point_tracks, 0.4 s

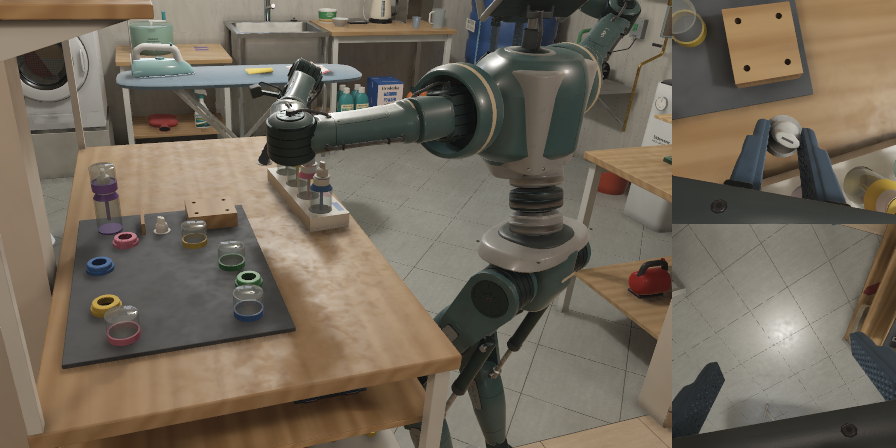R 489 -514 1749, -3 90 44, -72 28 -63, 110. L -163 -159 1398, -46 78 43, 8 -44 89, 25. Base. Camera 639, 3 -90 -44
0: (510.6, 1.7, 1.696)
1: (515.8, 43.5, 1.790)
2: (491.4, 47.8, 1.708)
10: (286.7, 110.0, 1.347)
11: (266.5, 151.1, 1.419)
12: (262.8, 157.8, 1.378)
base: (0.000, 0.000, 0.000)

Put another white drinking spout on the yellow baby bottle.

0: (510.6, 1.6, 1.696)
1: (515.8, 43.4, 1.790)
2: (491.4, 47.7, 1.707)
10: (315.9, 93.2, 1.406)
11: (296.3, 133.5, 1.479)
12: (292.4, 138.1, 1.447)
